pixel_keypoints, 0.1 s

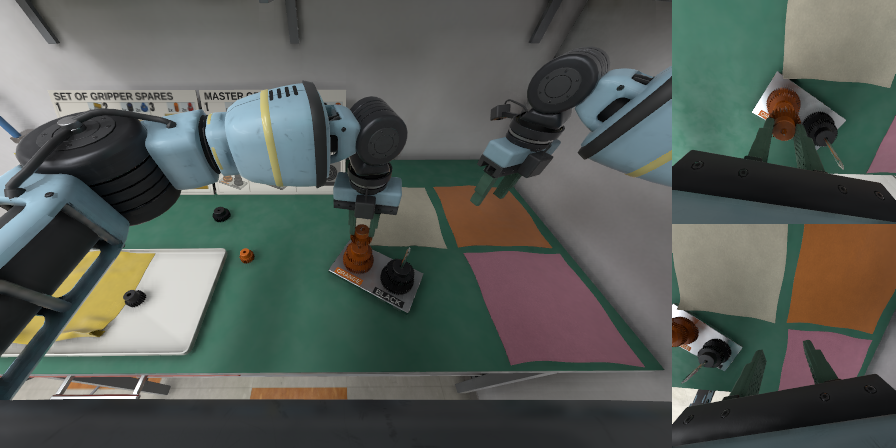R 319 -60 465, 0 66 75, 94 -26 23, 53. L 55 10 465, 1 66 75, 98 13 -12, 29. Base. Head 0 49. Camera 1312, 0 -66 -75

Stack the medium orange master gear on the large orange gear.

R688375499 L531441510530509512521508504 B500500500 E500500
